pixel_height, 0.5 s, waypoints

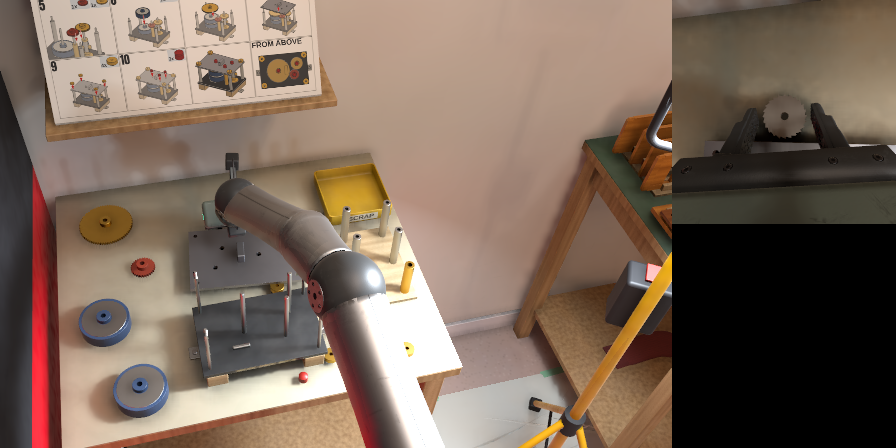R -142 1080 969, -14 82 55, 97 0 25, 58. Base. Camera 1100, 5 74 67, 100 -6 0

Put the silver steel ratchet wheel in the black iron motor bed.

R230219017501500500460
